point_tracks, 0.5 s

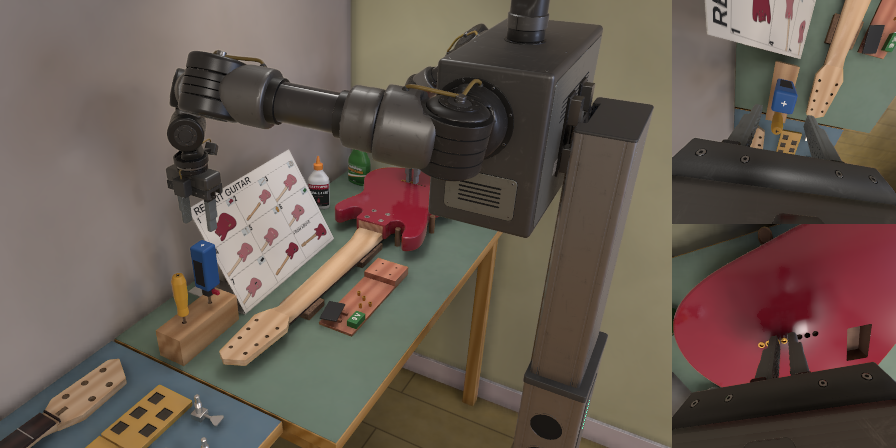R 237 -140 1991, 1 87 49, 85 25 -46, 13. L -291 -7 1366, 1 87 50, 85 25 -46, 60. Base. Camera 951, -1 -87 -49
0: (413.3, 141.8, 1.932)
1: (406.5, 176.7, 1.999)
2: (416.3, 179.0, 1.984)
10: (191.6, 168.6, 1.307)
11: (212.6, 224.6, 1.348)
12: (184.5, 215.2, 1.385)
base: (0.000, 0.000, 0.000)

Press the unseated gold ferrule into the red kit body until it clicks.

0: (413.4, 140.7, 1.930)
1: (408.4, 176.1, 1.993)
2: (414.4, 177.5, 1.984)
